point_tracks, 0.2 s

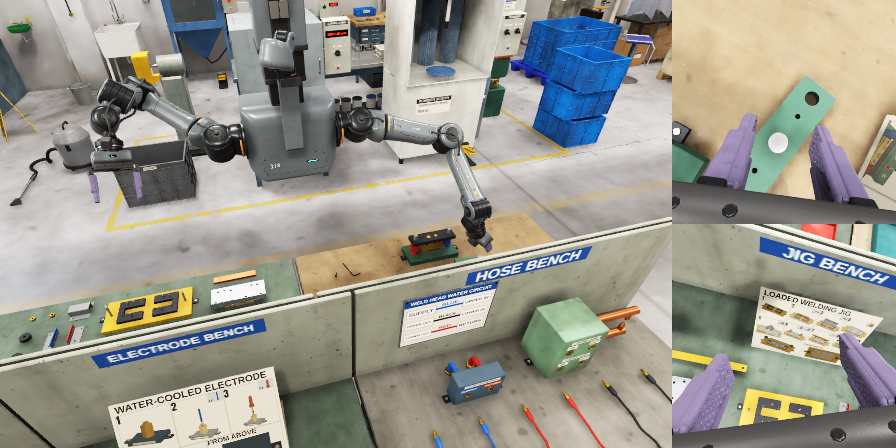R -603 -77 1078, 15 99 5, -80 15 -58, 94. L 625 90 1648, 48 45 75, 56 50 -66, 48. Base. Camera 2072, -3 -78 -62
0: (109.9, 152.2, 1.072)
1: (140.2, 193.0, 1.111)
2: (93.9, 197.7, 1.045)
10: (476.5, 231.9, 1.558)
11: (489.0, 248.6, 1.626)
12: (475.9, 239.9, 1.671)
base: (0.000, 0.000, 0.000)

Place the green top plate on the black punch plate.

0: (112.7, 158.6, 1.085)
1: (142.6, 198.8, 1.123)
2: (97.0, 203.7, 1.058)
10: (475.6, 235.7, 1.571)
11: (487.9, 252.1, 1.638)
12: (475.0, 243.4, 1.683)
